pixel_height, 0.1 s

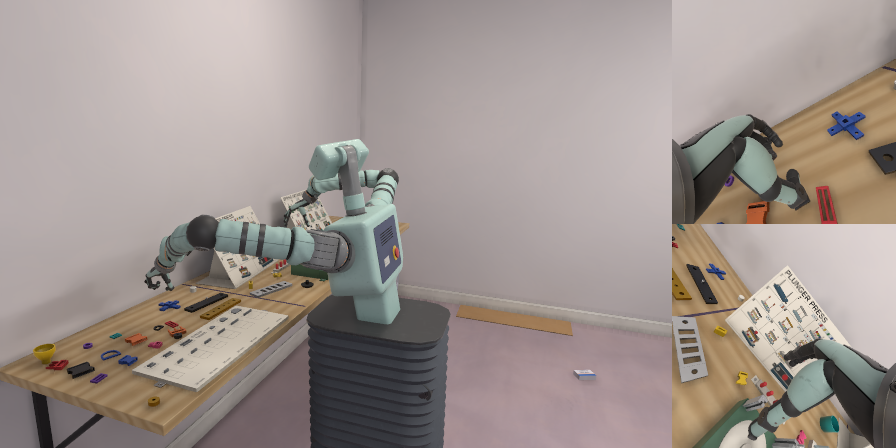R -165 444 1932, 0 100 0, -98 0 21, 81, tips 13 -10 103, 18 89 104, 3 90 105. L -581 566 1456, 7 96 25, 97 -1 -23, 23, tips 13 -15 90, 13 -64 92, 5 -36 62. Base. Camera 687, 0 22 97, 100 -1 0

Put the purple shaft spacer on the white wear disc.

R296223243500500500500t500500500i500500500m500500500 L160289121500500500501t500500500i500500500m500500500 B517551500
